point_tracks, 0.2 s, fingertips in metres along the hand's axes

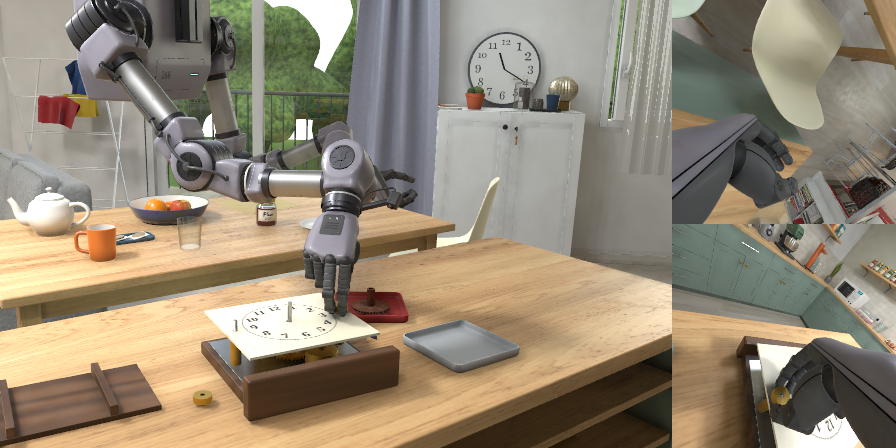R 7 121 1037, -2 97 23, -21 22 -95, 21, tips 14 28 124, 22 65 126, 5 64 125, -12 42 56, -28 39 51. L 190 -97 1728, 96 -8 25, -1 -97 -24, 17, tips 15 -31 124, 22 -62 125, 5 -63 125, -12 -63 121, -32 -64 109. Base. Camera 1301, 2 -97 -23
0: (341.8, 226.1, 1.009)
1: (342.4, 297.1, 1.057)
2: (337.0, 306.0, 1.018)
3 thumb: (0.014, 0.028, 0.124)
4 index: (0.022, 0.065, 0.126)
5 middle: (0.005, 0.064, 0.125)
6 ring: (-0.012, 0.042, 0.056)
7 little: (-0.028, 0.039, 0.051)
10: (364.4, 188.4, 1.698)
11: (408.9, 178.4, 1.724)
12: (408.7, 192.4, 1.733)
13 thumb: (0.015, -0.031, 0.124)
14 index: (0.022, -0.062, 0.125)
15 middle: (0.005, -0.063, 0.125)
16 ring: (-0.012, -0.063, 0.121)
17 little: (-0.032, -0.064, 0.109)
base: (0.000, 0.000, 0.000)

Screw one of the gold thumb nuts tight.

0: (342.2, 226.1, 1.009)
1: (336.4, 296.7, 1.058)
2: (343.8, 306.6, 1.016)
3 thumb: (0.014, 0.025, 0.124)
4 index: (0.022, 0.067, 0.126)
5 middle: (0.005, 0.066, 0.125)
10: (364.5, 188.3, 1.698)
11: (409.0, 178.4, 1.724)
12: (408.9, 192.3, 1.732)
14 index: (0.021, -0.062, 0.125)
15 middle: (0.005, -0.064, 0.125)
17 little: (-0.032, -0.063, 0.109)
